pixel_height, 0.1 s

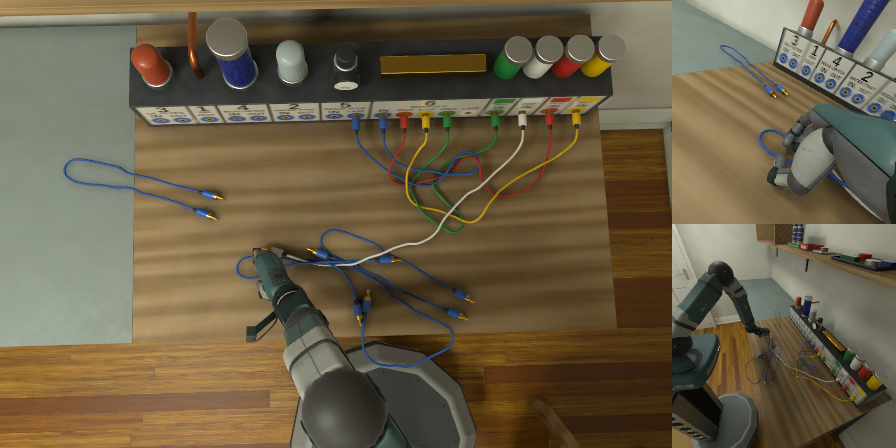R -150 1265 58, -34 94 -4, -20 -3 98, 8, tips 17 30 106, 18 62 107, 7 44 74. Base. Camera 1276, 1 99 13, 100 -1 0

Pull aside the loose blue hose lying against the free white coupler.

R258275000500500500497t500503499i500497499m500500500 B500500500
